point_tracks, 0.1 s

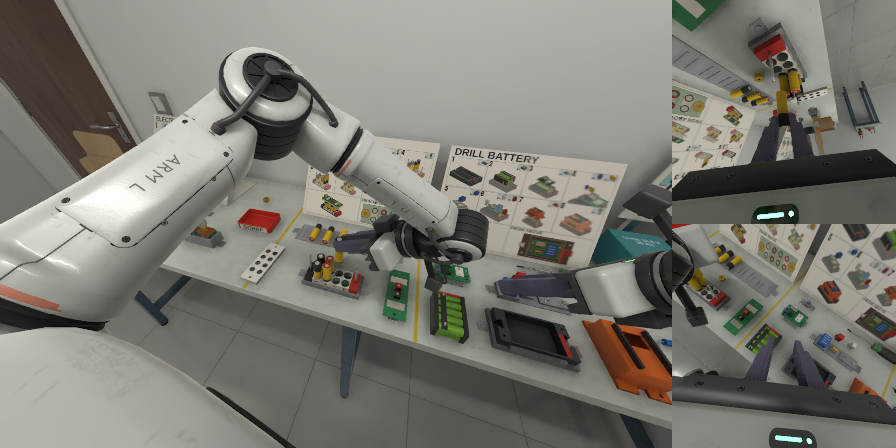R 320 106 393, -12 27 96, 98 -14 16, 36. L 17 44 519, -63 11 77, -64 49 -59, 20. Base. Head 27 40. Camera 516, 0 -77 -64
0: (604.4, 282.4, 0.278)
1: (504.1, 286.3, 0.388)
2: (531.0, 280.6, 0.397)
10: (383.5, 239.3, 0.426)
11: (336.9, 246.7, 0.507)
12: (347.5, 237.4, 0.530)
base: (0.000, 0.000, 0.000)
head: (0.473, 0.696)

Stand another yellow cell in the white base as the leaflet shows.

0: (604.4, 282.5, 0.278)
1: (504.0, 286.4, 0.388)
2: (531.0, 280.6, 0.397)
10: (381.5, 250.8, 0.446)
11: (339.6, 253.4, 0.533)
12: (344.7, 248.7, 0.544)
head: (0.471, 0.697)
